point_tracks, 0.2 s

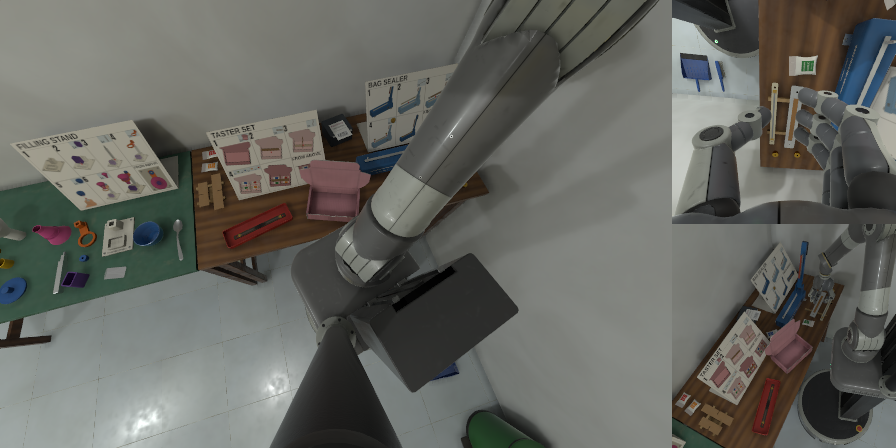R 303 -192 816, -1 37 93, -31 -89 35, 32, tips 0 -29 176, 30 26 178, 0 26 178, -30 26 178. Camera 913, 0 -36 -93
0: (431.7, 147.9, 0.705)
1: (421.4, 176.1, 0.807)
2: (415.2, 164.6, 0.825)
3: (0.000, -0.029, 0.176)
4: (0.030, 0.026, 0.178)
5: (0.000, 0.026, 0.178)
6: (-0.030, 0.026, 0.178)

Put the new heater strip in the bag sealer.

0: (442.7, 153.8, 0.733)
1: (431.5, 180.2, 0.836)
2: (425.5, 168.8, 0.854)
5: (0.000, 0.027, 0.178)
6: (-0.030, 0.026, 0.179)
